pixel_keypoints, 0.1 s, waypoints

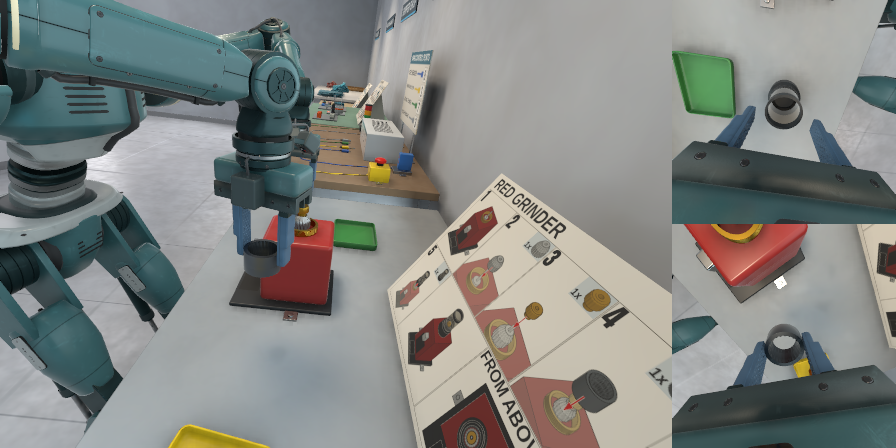R -97 34 459, -9 90 43, 94 23 -27, 49. L -104 -96 827, -10 90 43, -99 -14 8, 77. Base. Camera 408, 11 -90 -43

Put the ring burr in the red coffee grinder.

R448323564427449552464462560 L458364500437435500476443500 B500500500
